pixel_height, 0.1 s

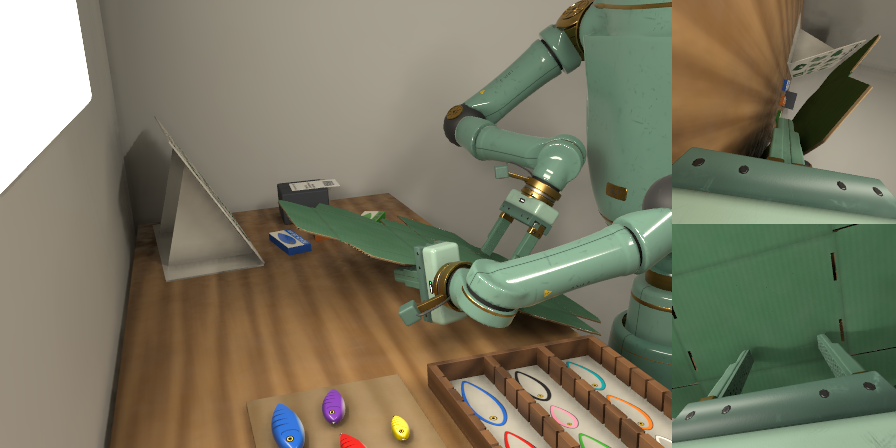R 273 451 1249, -57 81 -14, -24 -1 97, 90. L 77 396 1041, -48 17 86, -8 -99 15, 0. Base. Camera 466, -2 28 96, 100 7 0

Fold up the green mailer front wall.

R490248031499500506500 L403274070500500500500 B500500500
